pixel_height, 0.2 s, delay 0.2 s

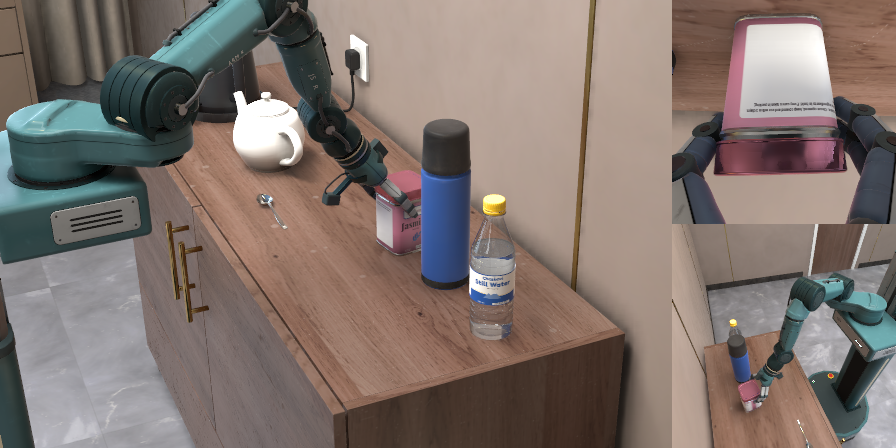R 68 816 1681, 50 81 31, -53 0 85, 71, tips 0 -47 122, 10 39 123, -10 40 123. Camera 899, -2 45 89, 100 4 0

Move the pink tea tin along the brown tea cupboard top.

R395201081500500500481t500527498i500477497m500476497
